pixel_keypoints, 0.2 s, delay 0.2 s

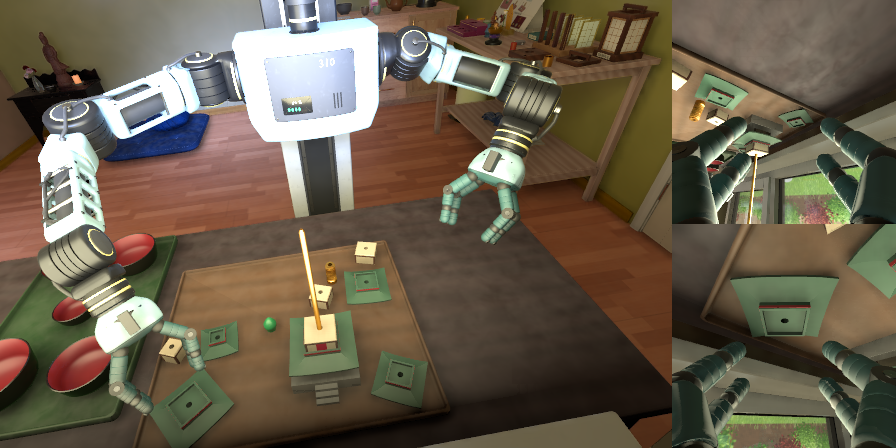R -243 230 521, 51 85 13, 68 -50 55, 64, tips 18 -40 131, 19 40 131, -19 40 131, -19 -40 131. L 231 3 610, -38 91 18, 68 40 -61, 62, tips 18 39 131, 19 -40 131, -19 -39 131, -19 38 131. Base. Camera 567, -8 -78 -62

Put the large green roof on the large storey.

R304667520323797518376729521t500500500i500500500m500501500r500500500 L664404500653515503612488497i500500500m500499500r500500500 B500500500
